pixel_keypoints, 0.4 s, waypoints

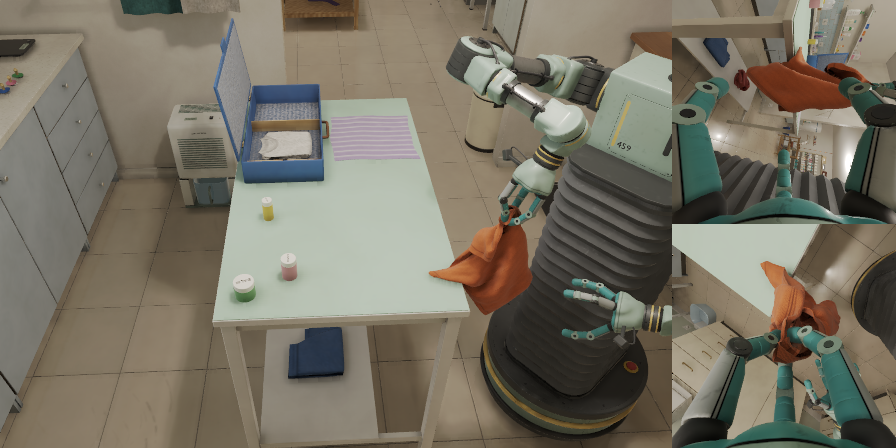R 402 -16 1250, -35 78 52, 94 25 25, 3, tips 0 -7 147, 11 5 148, -6 6 148. L 560 188 1277, -85 -13 50, -42 -40 -82, 130, tips 0 73 146, 64 -37 147, -63 -37 146. Base. Camera 1855, -1 -75 -66

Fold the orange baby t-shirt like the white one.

R699423501659482496682492504t500530477i462479463m537477462 L793634503734603500738631504t500500500i500500500m500500500 B500500500
